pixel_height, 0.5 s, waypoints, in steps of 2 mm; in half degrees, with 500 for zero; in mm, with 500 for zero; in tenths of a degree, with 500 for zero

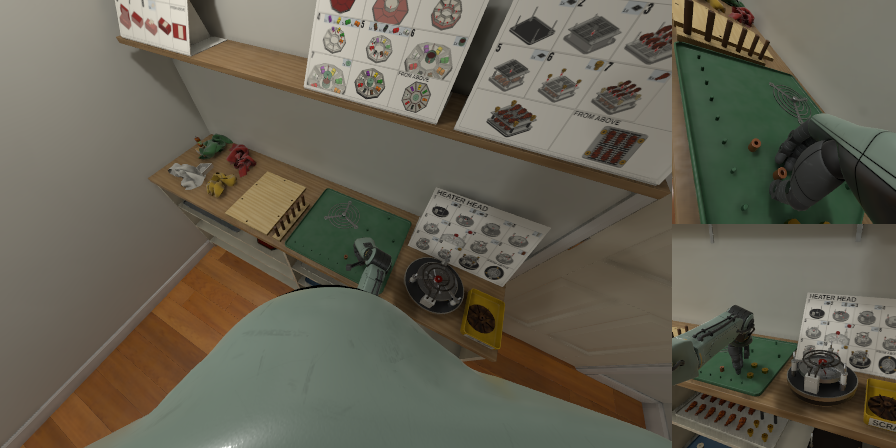R 108 921 439, 0 100 0, -11 0 99, 26, tips 20 34 149, 31 78 150, 8 79 150, -14 48 79. Base. Camera 1807, 0 83 56, 100 0 0

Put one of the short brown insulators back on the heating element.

R359257443500500500484t500509500i500491500m500491500r500500500 B500500500
